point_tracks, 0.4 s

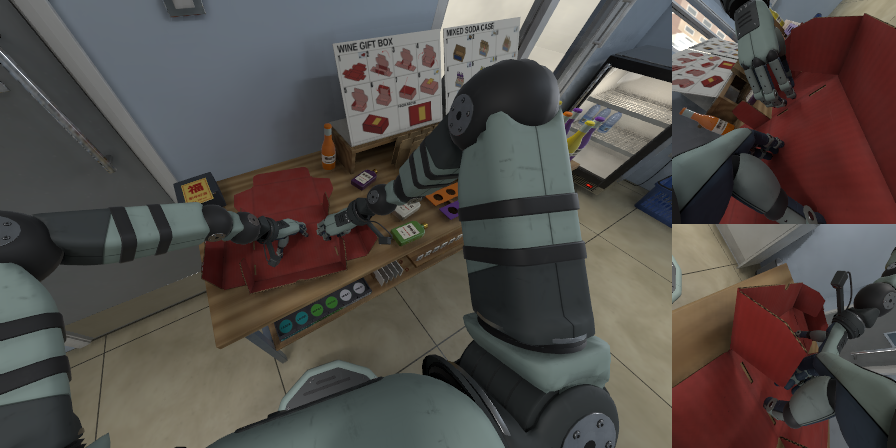R -2 31 650, -8 32 95, -97 19 -15, 22, tips 16 29 104, 19 58 104, 3 68 105, -11 68 102. L -126 60 661, 0 59 81, -65 61 -45, 81, tips 14 11 102, 18 -89 104, 3 -91 105, -10 -90 102. Base. Camera 1368, 0 -62 -78
0: (338.3, 220.3, 0.537)
1: (341.2, 232.4, 0.653)
2: (327.3, 235.2, 0.647)
3: (0.016, 0.029, 0.104)
4: (0.019, 0.058, 0.104)
5: (0.003, 0.068, 0.105)
6: (-0.011, 0.068, 0.102)
10: (284.7, 218.6, 0.564)
11: (279.3, 254.9, 0.638)
12: (304.4, 232.5, 0.683)
13: (0.014, 0.011, 0.102)
14: (0.018, -0.089, 0.104)
15: (0.003, -0.091, 0.105)
16: (-0.010, -0.090, 0.102)
base: (0.000, 0.000, 0.000)

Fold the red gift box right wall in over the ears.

0: (332.8, 197.1, 0.566)
1: (338.7, 213.6, 0.682)
2: (321.0, 217.1, 0.673)
3: (0.013, 0.017, 0.104)
4: (0.018, 0.062, 0.105)
5: (0.003, 0.067, 0.105)
10: (285.8, 223.3, 0.577)
11: (280.2, 258.4, 0.649)
12: (303.6, 238.4, 0.693)
13: (0.011, 0.006, 0.102)
14: (0.018, -0.089, 0.105)
15: (0.006, -0.081, 0.107)
16: (-0.010, -0.089, 0.102)
